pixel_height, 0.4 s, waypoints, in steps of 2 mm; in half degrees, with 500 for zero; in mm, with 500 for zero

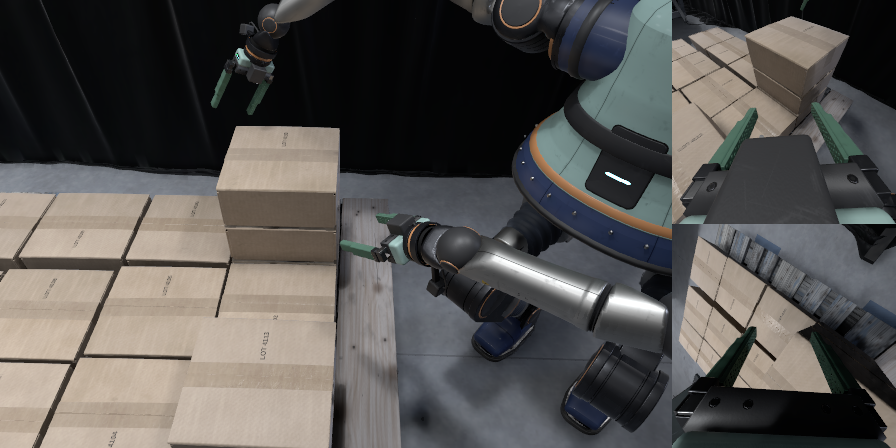R -245 624 1049, -50 87 0, 79 46 40, 80. L 49 645 647, -55 50 67, 73 -9 67, 80. Camera 1159, 0 69 72, 100 1 0

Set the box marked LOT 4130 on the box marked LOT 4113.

R239122243494498485500 L363233252500500500500
